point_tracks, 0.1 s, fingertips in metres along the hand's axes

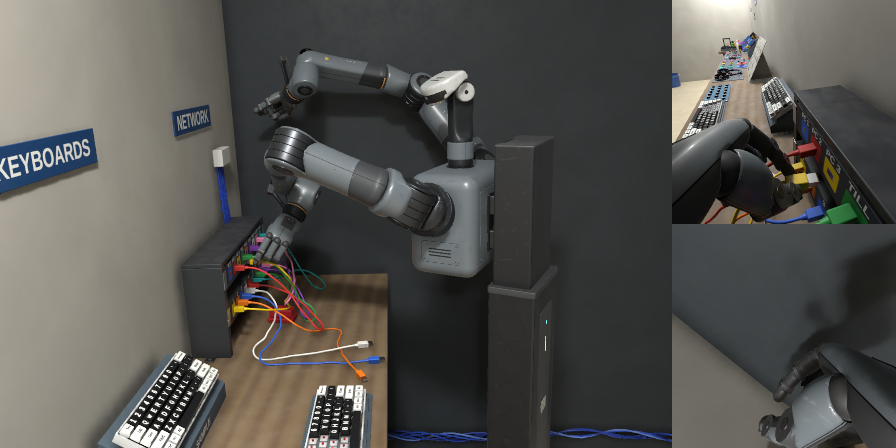R -229 -338 1836, -87 41 27, 30 1 95, 9, tips 26 28 124, 25 64 125, 6 44 75, -13 40 67. L -197 92 1576, -51 83 22, 2 -25 97, 0, tips 23 -39 123, 25 -64 125, 6 -43 75, -13 -40 67. Base. Camera 674, -5 -97 -25
0: (293.8, 94.5, 1.804)
1: (258.4, 111.8, 1.822)
2: (262.4, 113.7, 1.850)
3 thumb: (0.026, 0.028, 0.124)
4 index: (0.025, 0.064, 0.125)
5 middle: (0.006, 0.044, 0.075)
6 ring: (-0.013, 0.040, 0.067)
10: (282.3, 220.1, 1.549)
11: (260.6, 256.8, 1.586)
12: (259.5, 259.1, 1.566)
13 thumb: (0.023, -0.039, 0.123)
14 index: (0.025, -0.064, 0.125)
15 middle: (0.006, -0.043, 0.075)
16 ring: (-0.013, -0.040, 0.067)
base: (0.000, 0.000, 0.000)

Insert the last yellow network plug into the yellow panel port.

0: (293.7, 94.5, 1.804)
1: (258.3, 111.9, 1.822)
2: (262.4, 113.7, 1.851)
3 thumb: (0.025, 0.028, 0.124)
6 ring: (-0.013, 0.041, 0.067)
10: (280.2, 219.6, 1.553)
11: (258.7, 257.0, 1.587)
12: (257.9, 259.2, 1.567)
13 thumb: (0.024, -0.053, 0.118)
14 index: (0.024, -0.052, 0.122)
